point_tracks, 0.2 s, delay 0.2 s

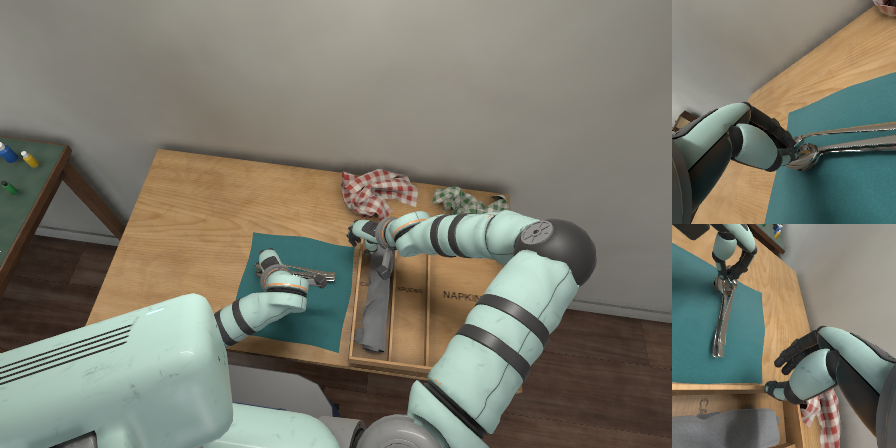R 57 50 970, -4 47 88, -73 -61 29, 20, tips 13 23 104, 17 56 106, 3 55 105. L -144 106 991, -10 36 93, 48 83 -27, 0, tips 13 -35 104, 18 -43 104, 4 -49 104. Base. Camera 985, 3 -47 -88
0: (365.5, 220.1, 0.864)
1: (366.9, 251.0, 0.964)
2: (353.6, 239.9, 0.976)
3: (0.013, 0.023, 0.104)
4: (0.017, 0.056, 0.106)
5: (0.003, 0.055, 0.105)
10: (270.0, 253.9, 0.879)
11: (274.0, 272.9, 0.988)
12: (270.1, 265.3, 0.994)
13: (0.013, -0.035, 0.104)
14: (0.018, -0.043, 0.104)
15: (0.004, -0.049, 0.104)
base: (0.000, 0.000, 0.000)

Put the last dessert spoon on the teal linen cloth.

0: (365.5, 220.1, 0.864)
1: (367.0, 251.0, 0.964)
2: (353.6, 239.8, 0.976)
3: (0.012, 0.023, 0.104)
10: (270.8, 255.0, 0.882)
11: (274.1, 273.4, 0.991)
12: (270.1, 266.0, 0.996)
13: (0.014, -0.047, 0.099)
14: (0.017, -0.034, 0.100)
15: (0.004, -0.046, 0.103)
